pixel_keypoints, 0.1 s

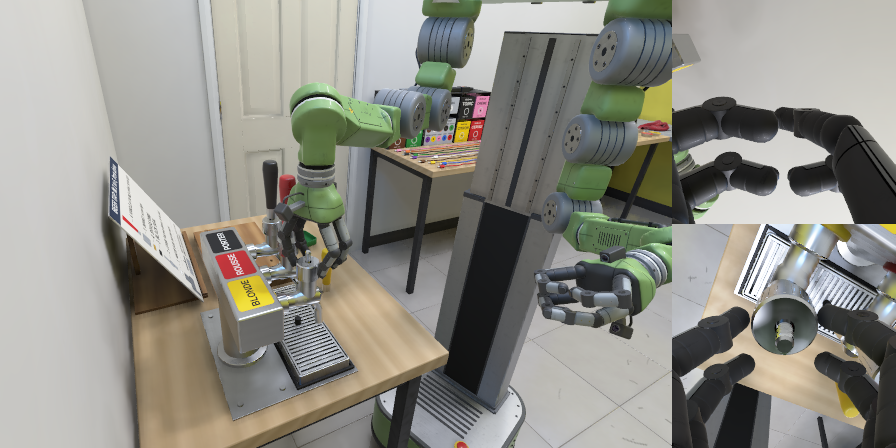R -39 65 675, -5 89 45, -83 -28 47, 43, tips 18 -30 147, 18 30 147, -18 30 147, -18 -30 147. L 284 115 496, -91 28 -29, 33 10 -94, 0, tips 0 0 147, 18 -11 108, -18 -11 108, -18 11 108. Base. Camera 605, 4 -89 -45

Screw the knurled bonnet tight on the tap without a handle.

R474459505485554525461549485t500507500i500494500m500494500r500506500 L777584500721633500707626500t500500500i500499501m500499500r500500501 B500500500
